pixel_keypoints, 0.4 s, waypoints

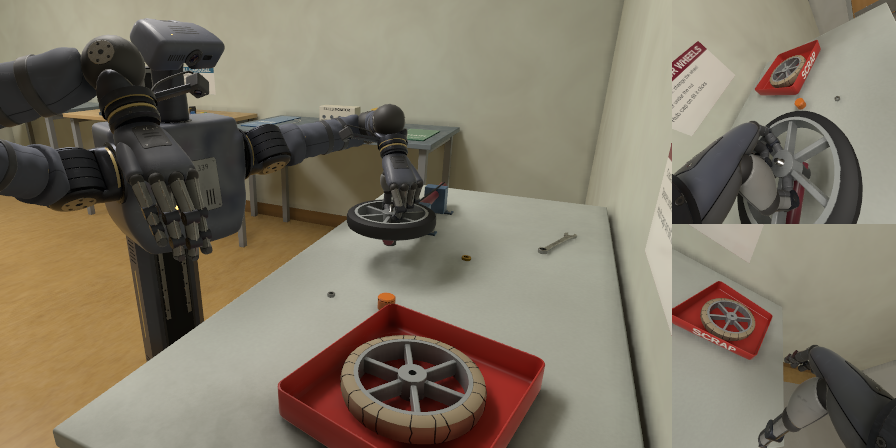R -196 10 587, 0 94 35, 66 26 -70, 96, tips 15 -12 123, 21 106 124, 4 106 125, -13 107 122, -28 104 102. L 121 -11 1003, -2 95 32, -21 -32 92, 19, tips 17 -22 108, 18 -68 108, 6 -45 63, -10 -42 56, -22 -42 51. Base. Camera 434, 0 -94 -35

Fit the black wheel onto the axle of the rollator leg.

R332367500t500500500i500500500r500500500l500500500 L558413503552493500557499506t500500501i499501500m500500500r500500500l501500500 B500500500
